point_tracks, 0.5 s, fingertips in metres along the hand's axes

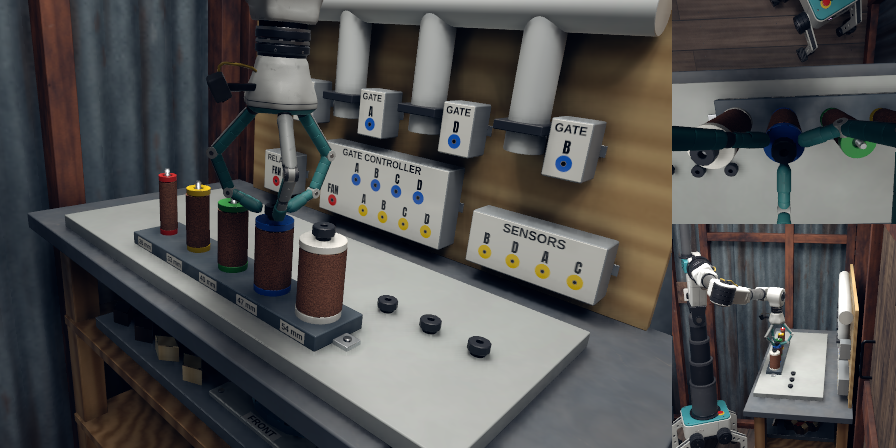R -74 8 650, -8 94 32, -25 -33 91, 33, tips 0 -23 167, 20 11 167, -20 11 167. Base. Camera 1196, 7 -94 -32
0: (278.0, 130.7, 0.612)
1: (277.1, 237.2, 0.626)
2: (270.7, 222.3, 0.674)
3 thumb: (0.000, -0.023, 0.167)
4 index: (0.020, 0.011, 0.167)
5 middle: (-0.020, 0.011, 0.167)
base: (0.000, 0.000, 0.000)

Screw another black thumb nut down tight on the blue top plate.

0: (277.6, 131.1, 0.612)
1: (295.5, 231.4, 0.651)
2: (251.7, 228.0, 0.650)
